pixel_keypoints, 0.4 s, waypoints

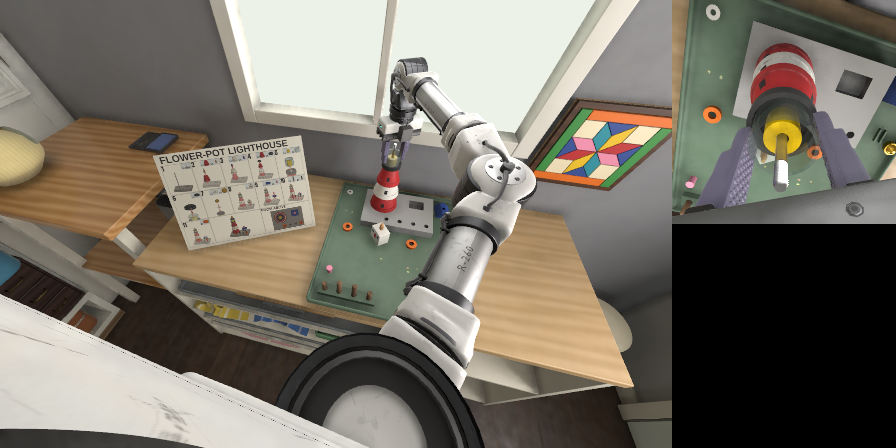R 171 -202 756, 0 64 77, 96 -22 19, 46. Base. Camera 697, 0 -63 -78

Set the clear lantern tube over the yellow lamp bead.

R564343503544403502567396504 B500500500
